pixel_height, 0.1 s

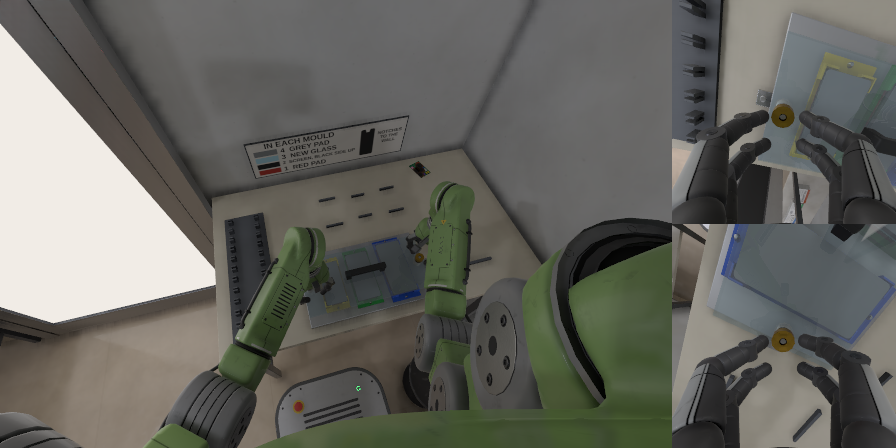R 259 780 390, 0 100 0, -69 1 72, 32, tips 18 -24 146, 18 24 146, -18 23 146, -18 -23 146. L -66 780 276, 0 100 0, 88 0 47, 33, tips 19 24 146, 18 -25 146, -18 -23 146, -18 23 146. Base. Head -15 58. Camera 833, 0 85 53, 100 0 0

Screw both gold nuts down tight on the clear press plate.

R420250052501440500501t500500500i500501500m500501500r500499500 L313286053500439500501t500500500i500500500m500499500r500501500 B500500500
